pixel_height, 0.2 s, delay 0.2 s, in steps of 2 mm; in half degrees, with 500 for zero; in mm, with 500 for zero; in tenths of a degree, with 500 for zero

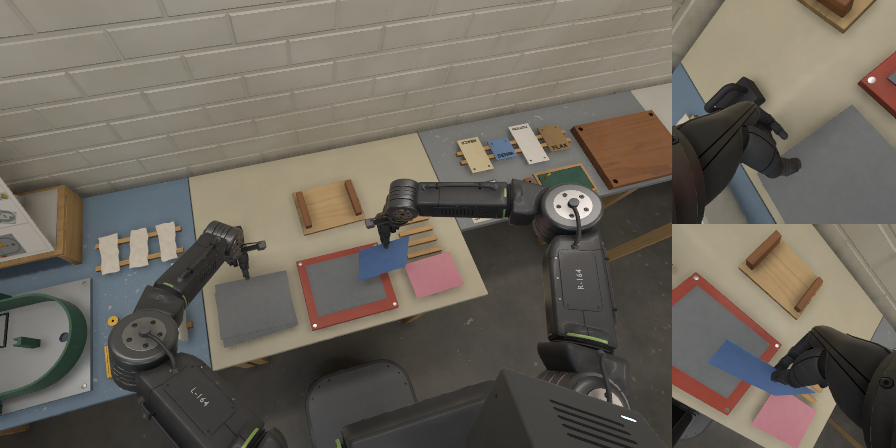R 170 855 330, 15 83 -54, -20 56 80, 0, tips 14 33 106, 15 43 106, 5 37 56, -8 35 50, -18 34 45. L -196 945 275, 15 83 -54, 21 -56 -80, 19, tips 13 -18 105, 13 -61 105, 5 -36 62, -8 -33 55, -18 -32 50. Base. Camera 1830, 4 91 41, 100 -5 0

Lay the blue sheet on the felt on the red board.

R353266485500499500501t499510497i501490497m500500500r500500500l500500500 L246270443500500500500t500500500i500500500m499500500l500500500 B500500500
